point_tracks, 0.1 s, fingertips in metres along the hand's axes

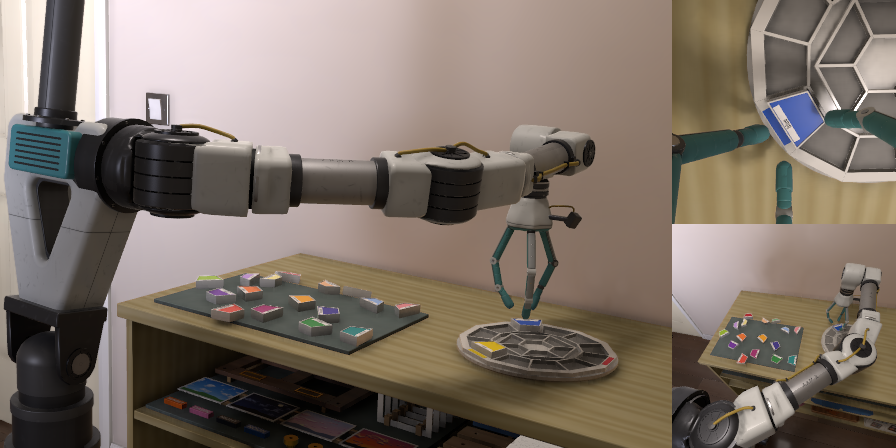R 343 149 1596, -4 98 19, -90 5 -43, 48, tips 0 -22 199, 41 24 200, -19 11 200. Base. Camera 494, 4 -98 -19
0: (526.6, 240.0, 1.573)
1: (536.1, 302.0, 1.611)
2: (506.1, 305.2, 1.582)
3 thumb: (0.000, -0.022, 0.199)
4 index: (0.041, 0.024, 0.200)
5 middle: (-0.019, 0.011, 0.200)
base: (0.000, 0.000, 0.000)

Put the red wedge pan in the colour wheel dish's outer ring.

0: (496.2, 226.9, 1.609)
1: (505.9, 288.8, 1.642)
2: (475.5, 290.6, 1.614)
3 thumb: (0.000, -0.022, 0.200)
4 index: (0.041, 0.023, 0.200)
5 middle: (-0.020, 0.012, 0.200)
